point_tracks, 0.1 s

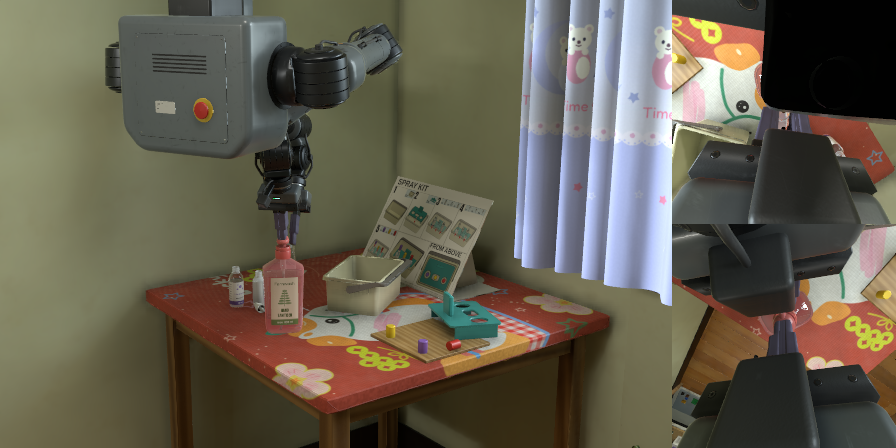R -129 21 2244, 4 87 49, 99 4 -16, 0. L -120 39 2295, -8 98 -17, -98 -4 20, 17. Base. Camera 815, 0 -97 -24
0: (277.7, 187.5, 2.185)
1: (277.3, 231.7, 2.245)
2: (285.4, 232.1, 2.242)
10: (290.4, 191.1, 2.315)
11: (279.0, 238.4, 2.299)
12: (293.6, 239.0, 2.291)
base: (0.000, 0.000, 0.000)

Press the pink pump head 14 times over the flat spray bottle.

0: (277.7, 186.2, 2.184)
1: (277.3, 230.6, 2.244)
2: (285.4, 231.0, 2.241)
10: (290.1, 191.2, 2.315)
11: (282.1, 238.6, 2.297)
12: (289.9, 239.0, 2.293)
